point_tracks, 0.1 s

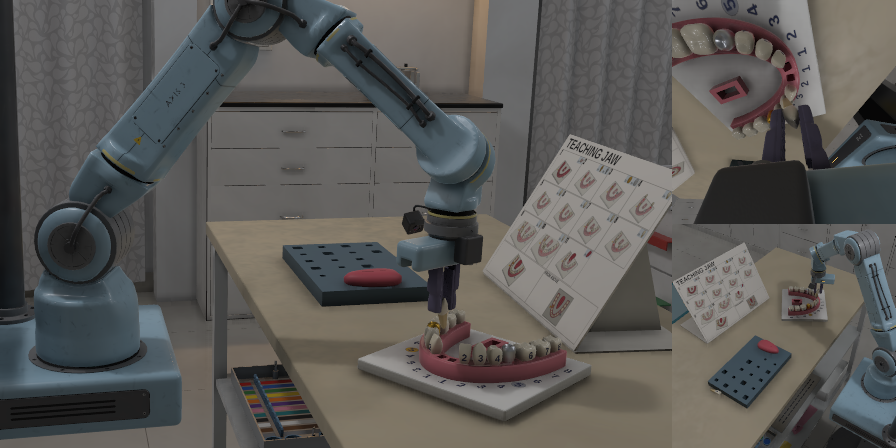R 145 100 1268, -4 97 23, -76 12 -63, 15. Base. Camera 494, 3 -97 -23
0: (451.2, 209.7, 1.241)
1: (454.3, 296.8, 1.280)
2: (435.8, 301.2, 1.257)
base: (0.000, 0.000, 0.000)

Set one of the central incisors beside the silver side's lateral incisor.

0: (454.0, 217.1, 1.233)
1: (456.4, 305.0, 1.270)
2: (440.2, 308.8, 1.252)
